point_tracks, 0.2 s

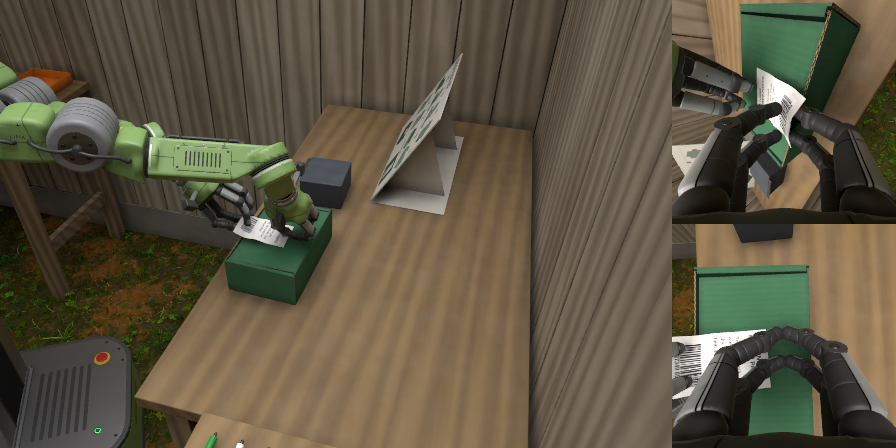R -79 9 1218, 15 44 88, 95 19 -25, 0, tips 19 -8 145, 18 5 146, -18 7 144, -18 -5 144. L -201 -11 1232, 71 59 37, -69 53 49, 8, tips 18 14 146, 18 -10 146, -18 -10 146, -18 12 147. Base. Camera 1640, 0 -79 -61
0: (285.9, 200.9, 1.112)
1: (294.1, 226.5, 1.221)
2: (302.7, 228.2, 1.216)
3: (0.019, -0.008, 0.145)
4: (0.018, 0.005, 0.146)
5: (-0.018, 0.007, 0.144)
6: (-0.018, -0.005, 0.144)
10: (199.5, 184.0, 1.187)
11: (239.7, 221.2, 1.239)
12: (247.5, 214.4, 1.225)
13: (0.018, 0.014, 0.146)
14: (0.018, -0.010, 0.146)
15: (-0.018, -0.010, 0.146)
16: (-0.018, 0.012, 0.147)
base: (0.000, 0.000, 0.000)

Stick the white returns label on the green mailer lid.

0: (285.1, 206.0, 1.118)
1: (292.8, 230.9, 1.227)
2: (301.4, 232.7, 1.222)
3: (0.019, -0.006, 0.145)
4: (0.018, 0.001, 0.145)
5: (-0.018, 0.009, 0.145)
6: (-0.018, -0.004, 0.145)
10: (200.2, 184.4, 1.188)
11: (240.2, 221.6, 1.239)
12: (248.0, 214.9, 1.226)
15: (-0.018, -0.009, 0.146)
